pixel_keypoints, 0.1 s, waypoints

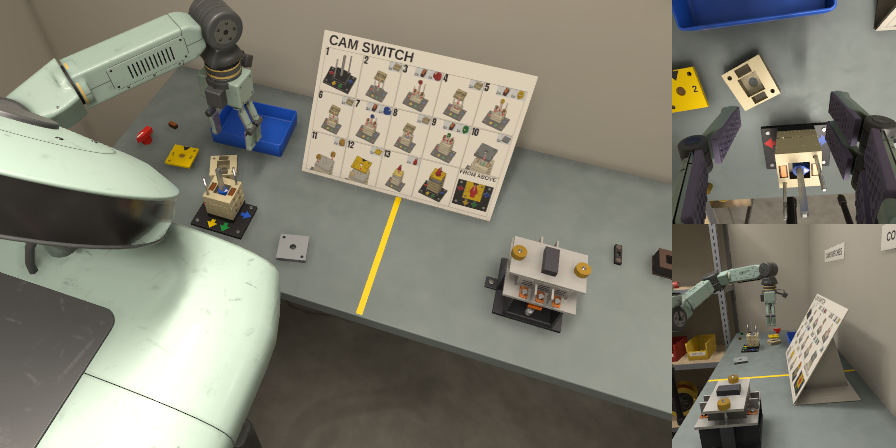R -204 -185 1066, -3 60 80, 92 33 -22, 72. Base. Camera 885, 2 -59 -80

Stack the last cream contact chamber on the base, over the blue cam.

R377314549365378536407381556 B500500500
